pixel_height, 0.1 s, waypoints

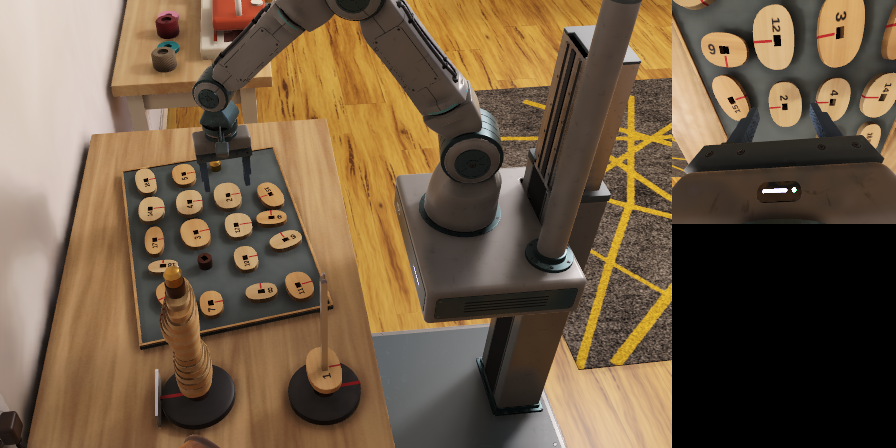R -222 952 1173, 0 100 -1, -97 0 -26, 73. Base. Camera 1014, 0 67 74, 100 -1 0

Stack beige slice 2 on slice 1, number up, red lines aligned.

R225181058500500500500 B500500500
